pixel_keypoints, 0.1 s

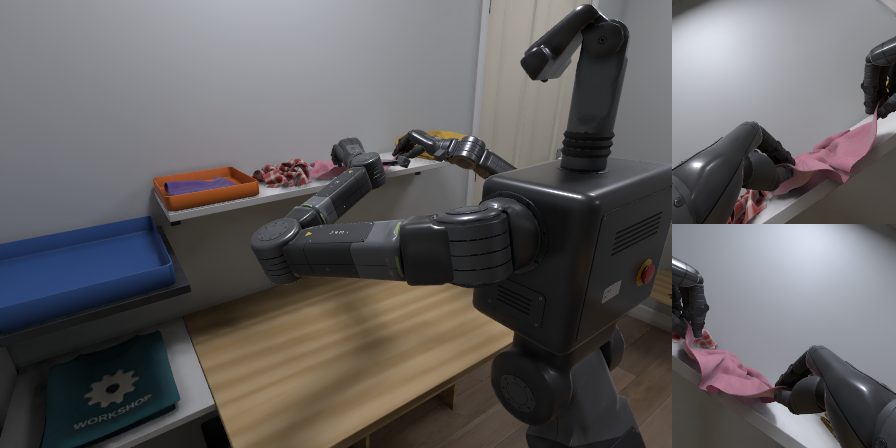R 192 -214 1162, -60 36 71, -42 -90 10, 0, tips 14 40 125, 19 54 127, 4 49 125, -13 47 122, -28 48 109. L 38 -176 1076, -15 25 96, 23 95 -21, 0, tips 14 -40 125, 23 -50 126, 5 -52 127, -13 -47 121, -27 -49 110. Base. Camera 1493, -5 -94 -35

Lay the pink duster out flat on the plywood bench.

R596351498567388495564381496t503521492i500485494m501494497r500501500l500501500 L521365489515400490513392491t503481493i497511496m500507497r500500500l500500500 B500500500
